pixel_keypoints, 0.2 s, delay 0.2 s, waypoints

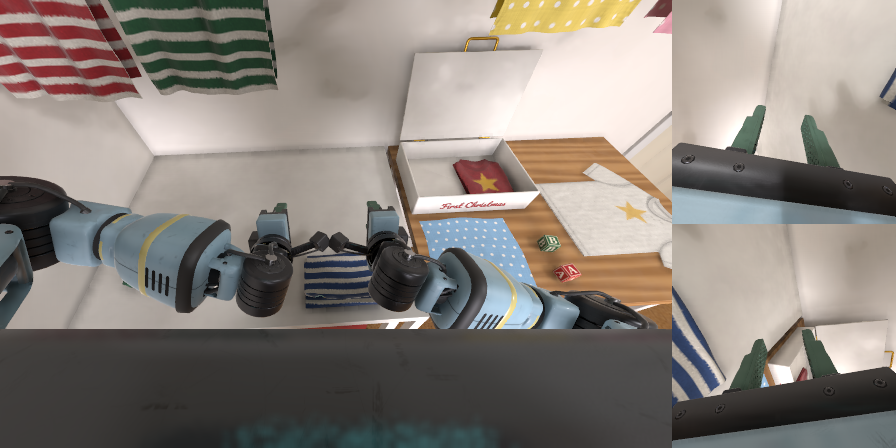R 77 -16 560, -5 -45 89, -2 -89 -45, 44. L -113 -11 554, -5 -45 89, 2 89 46, 44. Base. Head 0 55. Camera 737, 0 -57 -82

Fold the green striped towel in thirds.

R535527507525497501526458492 L427532507439501501435461492 B500500500 E500499
